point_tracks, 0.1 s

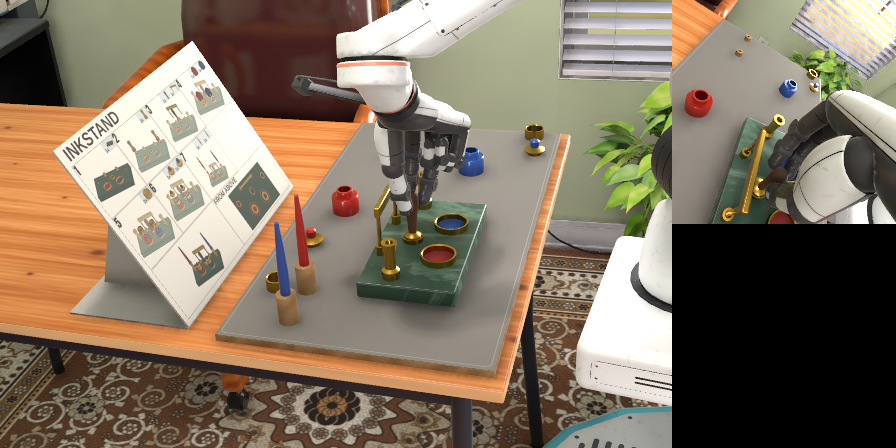R 108 -41 1380, 7 86 50, 49 -47 73, 15, tips 21 47 176, 34 83 178, 9 82 178, -14 61 79, -31 60 72. Camera 1513, -8 -86 -50
0: (408.0, 118.0, 1.320)
1: (405.0, 199.9, 1.367)
2: (415.5, 189.1, 1.393)
3: (0.021, 0.047, 0.176)
4: (0.034, 0.083, 0.178)
5: (0.009, 0.082, 0.178)
6: (-0.014, 0.061, 0.079)
7: (-0.031, 0.060, 0.072)

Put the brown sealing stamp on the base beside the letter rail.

0: (408.0, 118.2, 1.320)
1: (404.4, 200.7, 1.366)
2: (416.1, 188.6, 1.395)
3: (0.021, 0.045, 0.176)
4: (0.034, 0.086, 0.178)
5: (0.009, 0.084, 0.178)
6: (-0.015, 0.061, 0.079)
